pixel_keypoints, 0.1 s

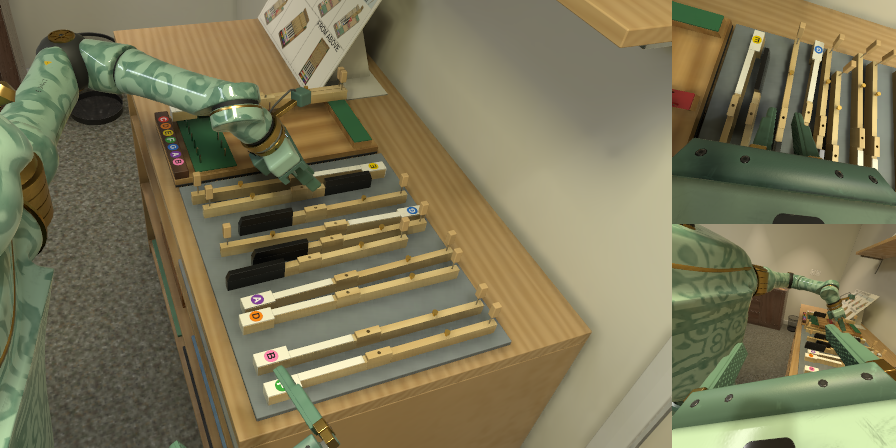R -99 188 622, -52 -58 63, 81 -57 15, 110. L -46 -80 1103, 49 44 75, 37 67 -64, 23. Base. Camera 814, 10 -72 -69

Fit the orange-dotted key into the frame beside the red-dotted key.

R457901500 L441407465486475467476450468 B500500500
